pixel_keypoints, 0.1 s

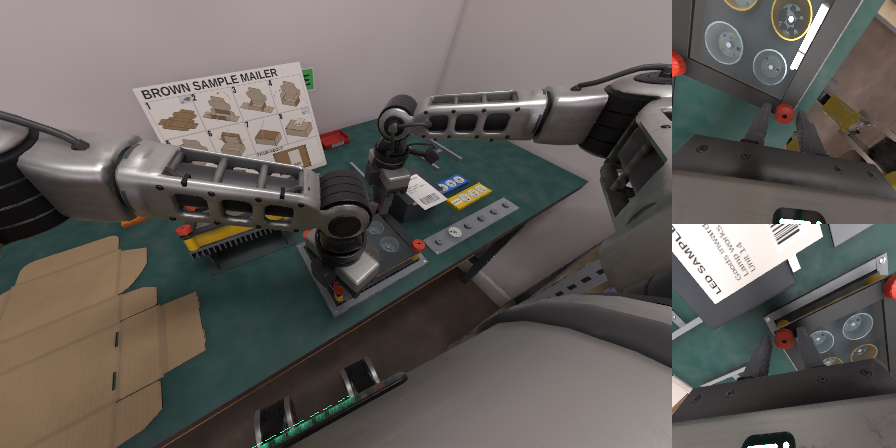R 109 -51 553, 0 65 76, 25 74 -62, 36. L 7 113 413, 0 64 76, 68 56 -47, 36. Base. Head -23 50. Camera 460, 0 -64 -77

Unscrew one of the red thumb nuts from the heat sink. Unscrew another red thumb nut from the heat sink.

R552405500545456500541479500 L504535500506611489500569510 B500500500
